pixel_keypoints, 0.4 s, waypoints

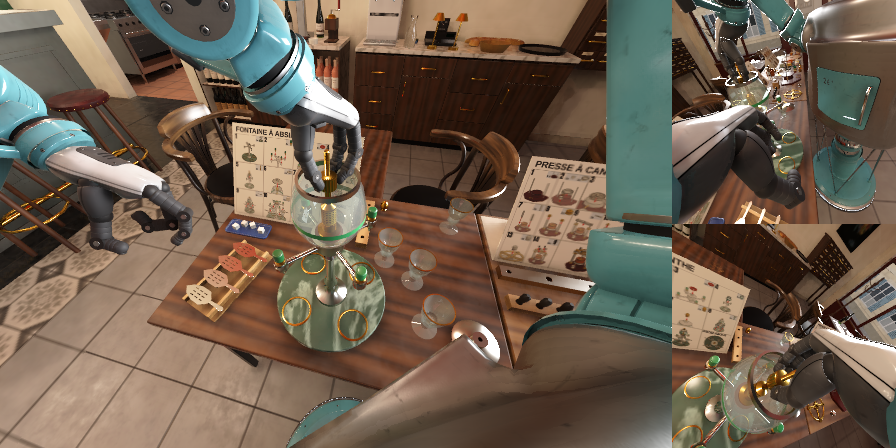R -13 -68 323, -2 68 73, 78 -45 44, 18, tips 10 30 124, 24 61 125, 6 63 124. L -249 33 302, 9 94 34, -98 15 -15, 34, tips 15 -13 111, 16 -81 111, 6 -43 74. Base. Camera 574, 0 -67 -74

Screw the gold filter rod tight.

R489285504484427527498428473t510526491i498491497m500490496 L279398501t500500500i500500500m500500500 B500500500
